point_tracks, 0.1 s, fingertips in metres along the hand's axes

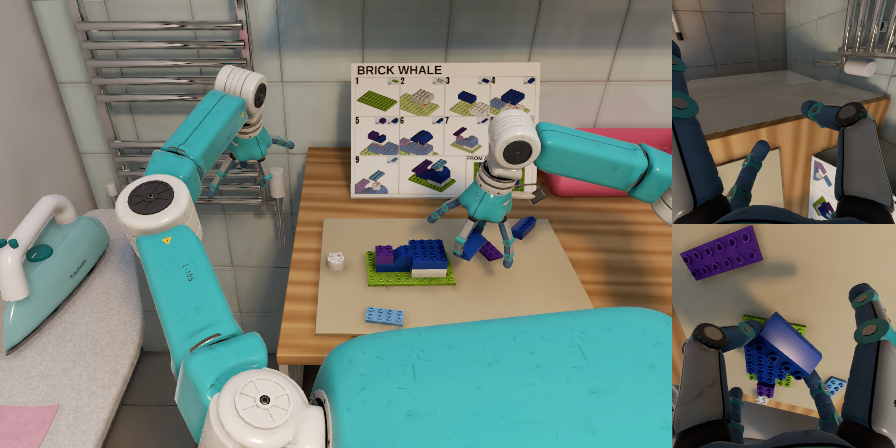R 234 28 947, -14 72 68, -61 47 -63, 59, tips 0 -36 123, 76 0 121, 0 36 123, -75 0 122. L -165 -102 1064, -4 56 83, -66 -64 40, 46, tips 0 30 123, 96 0 108, 0 -30 123, -96 0 109. Base. Camera 667, -1 -82 -58
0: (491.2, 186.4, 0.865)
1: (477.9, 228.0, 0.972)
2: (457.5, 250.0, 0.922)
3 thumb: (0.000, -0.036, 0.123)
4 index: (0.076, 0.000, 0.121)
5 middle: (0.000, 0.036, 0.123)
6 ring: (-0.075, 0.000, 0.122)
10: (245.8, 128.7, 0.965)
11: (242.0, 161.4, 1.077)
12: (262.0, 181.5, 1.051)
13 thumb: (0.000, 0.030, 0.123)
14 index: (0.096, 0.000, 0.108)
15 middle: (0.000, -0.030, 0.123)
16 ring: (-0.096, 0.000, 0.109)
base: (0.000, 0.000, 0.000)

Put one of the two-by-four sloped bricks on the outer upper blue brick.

0: (470.8, 179.7, 0.887)
1: (451.8, 224.5, 0.986)
2: (447.4, 245.4, 0.936)
3 thumb: (0.000, -0.027, 0.120)
4 index: (0.075, 0.000, 0.121)
5 middle: (0.000, 0.021, 0.120)
10: (245.7, 128.8, 0.965)
11: (242.0, 161.6, 1.077)
12: (261.9, 181.5, 1.051)
14 index: (0.095, 0.000, 0.109)
16 ring: (-0.096, 0.000, 0.108)
